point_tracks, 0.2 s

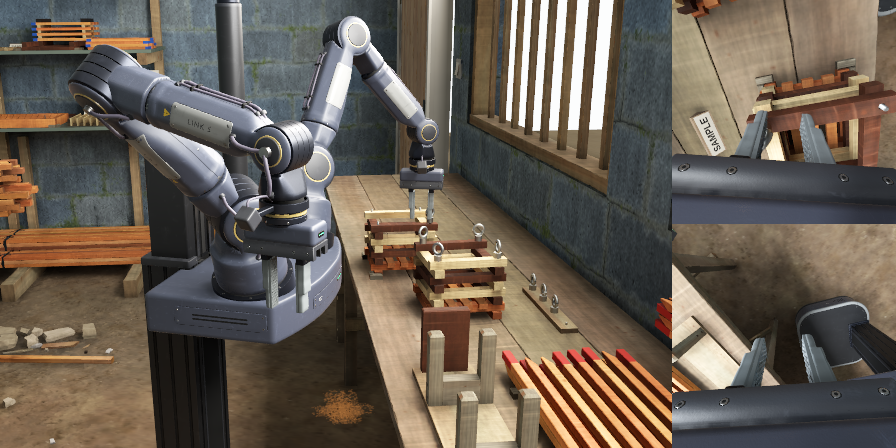R -70 111 1056, 1 96 27, -91 -10 40, 38. L 227 -26 1954, 1 96 27, -98 -5 20, 35. Base. Camera 670, -1 -96 -27
0: (283.6, 219.5, 1.024)
1: (304.0, 302.7, 1.045)
2: (268.6, 297.0, 1.068)
10: (420.9, 168.9, 1.921)
11: (409.7, 212.7, 1.959)
12: (430.3, 213.6, 1.948)
base: (0.000, 0.000, 0.000)

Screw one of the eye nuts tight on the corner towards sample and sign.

0: (283.1, 219.5, 1.024)
1: (303.6, 302.7, 1.045)
2: (268.1, 297.0, 1.068)
10: (416.5, 167.9, 1.931)
11: (405.4, 211.5, 1.968)
12: (425.7, 212.3, 1.959)
